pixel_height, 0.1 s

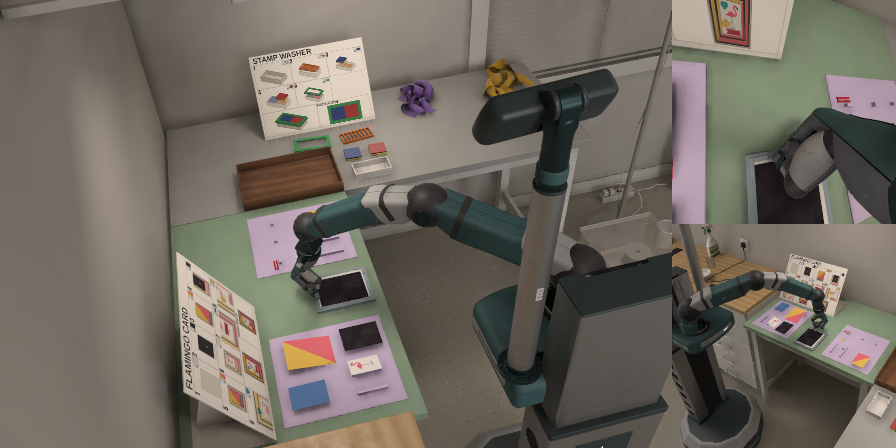R -170 1339 1206, 42 85 -30, -71 52 47, 0, tips 21 44 80, 18 46 124, 6 44 75. Base. Camera 1360, -6 67 74, 100 9 0

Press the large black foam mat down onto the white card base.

R316295019500500500501t500500500i500502500m500500500 B500500500
